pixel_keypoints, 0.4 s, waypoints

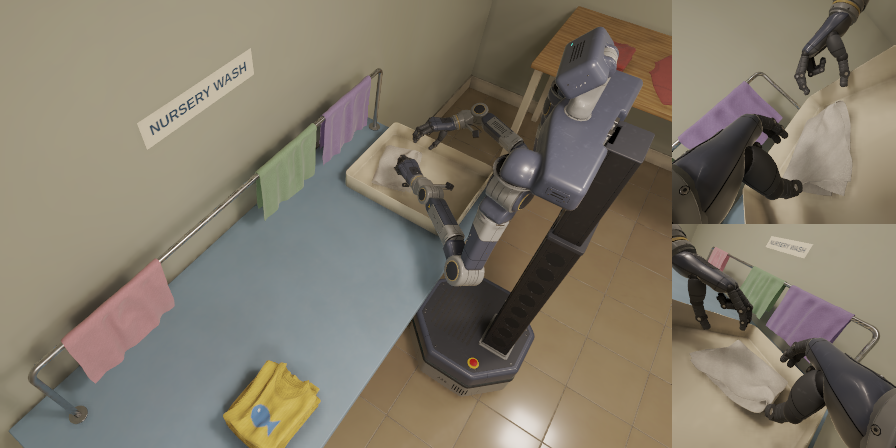R 348 -322 1927, -56 61 56, -81 -31 -49, 68, tips 15 5 125, 24 89 126, 6 88 126, -10 40 66, -21 39 60. L 254 -190 1834, -30 10 95, 14 99 -6, 67, tips 14 -6 125, 24 -88 126, 6 -88 125, -10 -40 66, -22 -39 60. Base. Camera 2218, 3 -61 -79

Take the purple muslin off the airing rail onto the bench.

R612331480596363492581357478t500499500i500500500m500501500r500500500l500500500 L568414455550441456555402459t500501500i500500500m500500500r500500500l500500500 B500500500
